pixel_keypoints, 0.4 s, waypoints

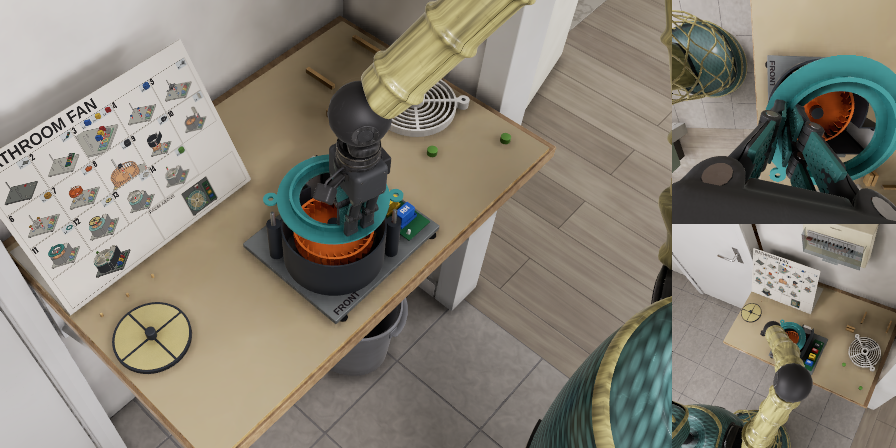R 31 -10 1201, -1 59 80, -52 -69 51, 8. Base. Camera 2008, 0 -60 -80

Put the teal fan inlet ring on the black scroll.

R521427508522506509515493506 B500500500
